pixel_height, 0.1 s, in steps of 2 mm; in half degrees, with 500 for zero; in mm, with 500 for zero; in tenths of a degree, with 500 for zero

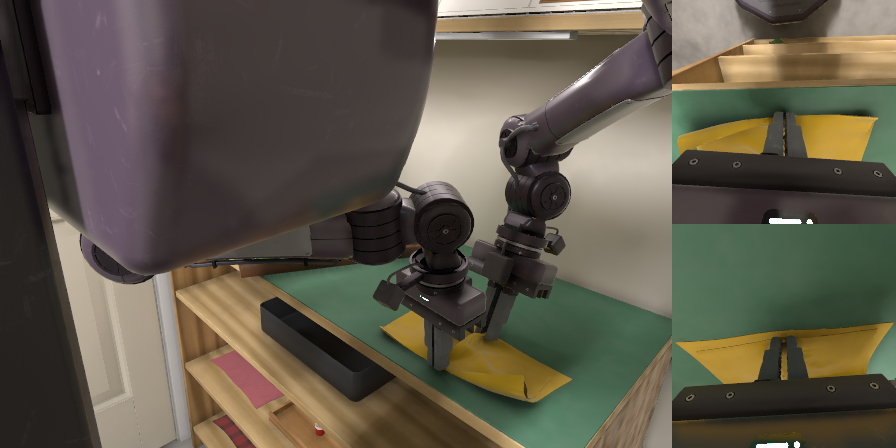R 227 386 577, -27 94 -20, 60 0 -80, 6. L 141 388 513, 10 99 8, -57 0 82, 2. Base. Camera 1202, 0 36 93, 100 -1 0

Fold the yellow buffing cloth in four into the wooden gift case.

R485331407500500500531 L438359405499500500498 B500500500
